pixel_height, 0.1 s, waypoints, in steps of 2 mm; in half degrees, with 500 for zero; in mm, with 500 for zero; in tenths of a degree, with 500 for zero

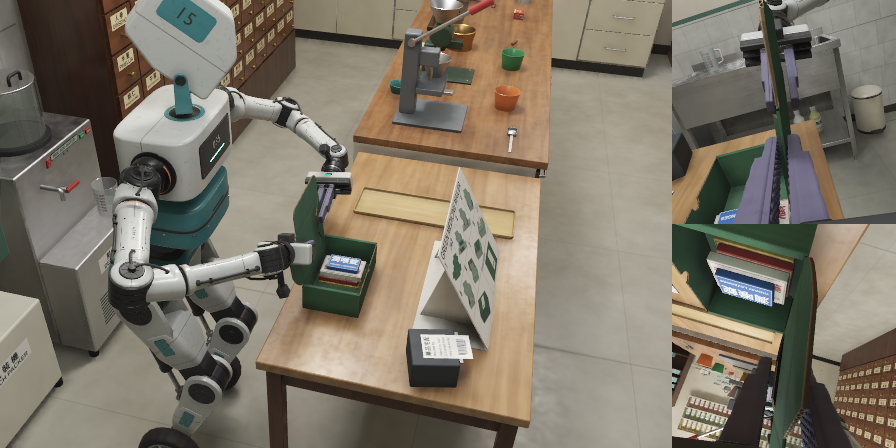R -58 1064 1416, 27 47 84, -96 14 23, 25. L -25 1067 1549, -20 17 -96, -96 13 23, 8. Base. Camera 2033, 1 58 82, 100 -2 0

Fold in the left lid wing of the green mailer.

R303244485500500500499 L318216483500501501492 B500500500
